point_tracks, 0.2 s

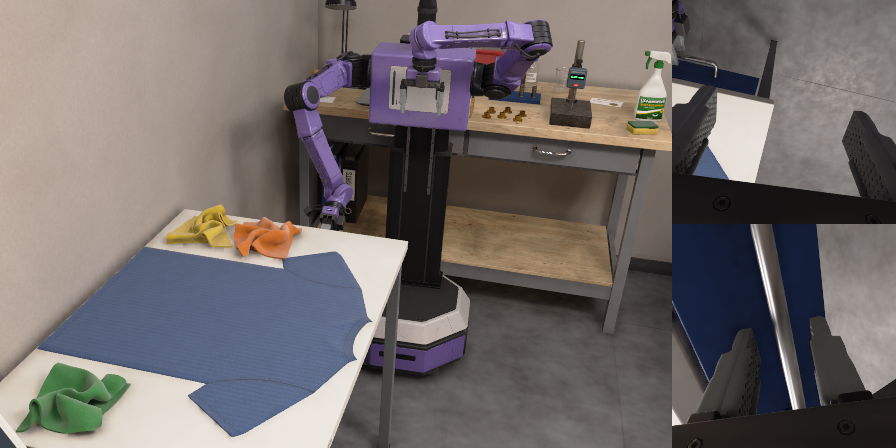R -41 70 2260, -24 82 -52, 12 55 82, 39. L 247 -334 2107, -2 89 46, 98 11 -18, 94. Base. Camera 1159, 2 -89 -46
0: (331.3, 214.1, 2.322)
1: (320.5, 240.3, 2.235)
2: (323.0, 250.2, 2.284)
10: (422.7, 68.1, 2.052)
11: (439.3, 110.3, 2.097)
12: (400.3, 107.0, 2.118)
base: (0.000, 0.000, 0.000)

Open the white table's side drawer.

0: (329.7, 218.5, 2.312)
1: (318.9, 244.9, 2.226)
2: (321.4, 254.8, 2.274)
10: (422.5, 67.9, 2.053)
11: (439.1, 110.1, 2.097)
12: (400.2, 106.8, 2.118)
